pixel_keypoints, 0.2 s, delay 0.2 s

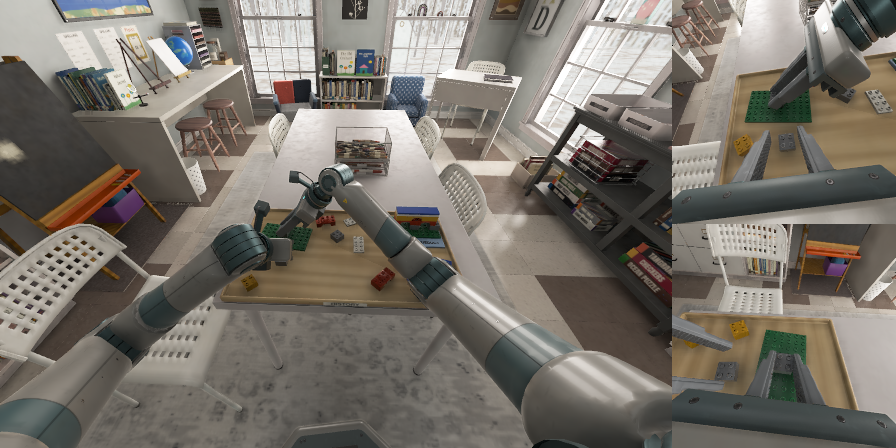R -165 13 752, -64 48 60, 17 -67 72, 30. L -160 72 668, 1 11 99, 100 2 -2, 48. Base. Camera 571, 0 -73 -68

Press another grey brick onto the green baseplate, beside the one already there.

R468476503446509518448503489 L430539511455539509431539509 B500500500
